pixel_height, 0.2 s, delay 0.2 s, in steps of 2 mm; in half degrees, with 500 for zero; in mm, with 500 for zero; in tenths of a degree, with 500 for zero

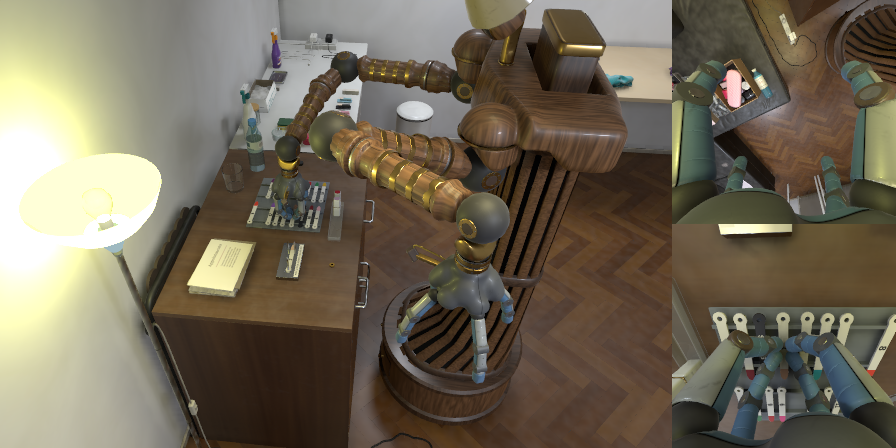R -158 1187 1381, 0 100 0, -62 0 78, 12, tips 0 -16 177, 15 1 177, 1 16 177, -16 -2 177. L 234 807 600, 1 100 0, -21 0 98, 195, tips 0 110 179, 110 0 179, 0 -110 179, -110 0 179. Base. Camera 2062, 0 67 74, 100 0 0

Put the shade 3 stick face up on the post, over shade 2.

R292212440500500500488t500502499i495499497m499494497r505502497 L454325627500500500500 B500500500
